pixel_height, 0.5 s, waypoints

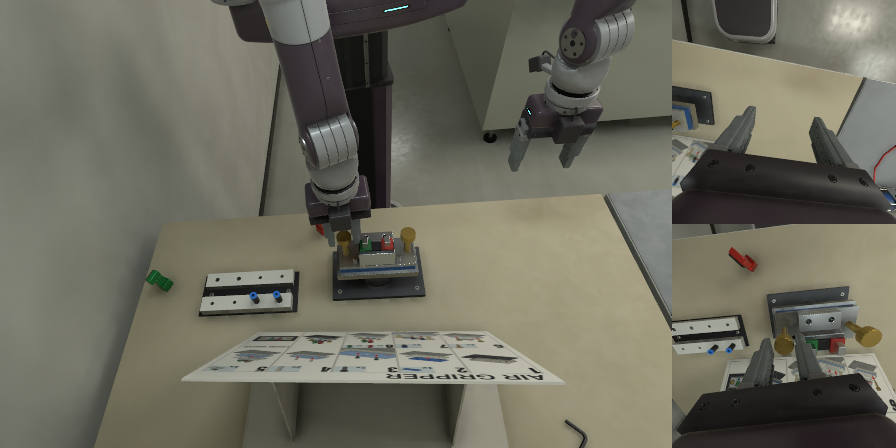R -46 569 383, 0 100 0, 100 0 9, 32. L 302 527 489, 0 100 -1, 100 0 0, 76. Base. Camera 719, -8 81 58, 99 10 0

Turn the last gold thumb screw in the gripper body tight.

R342234150500373500500 L539159192500500500500 B500500500
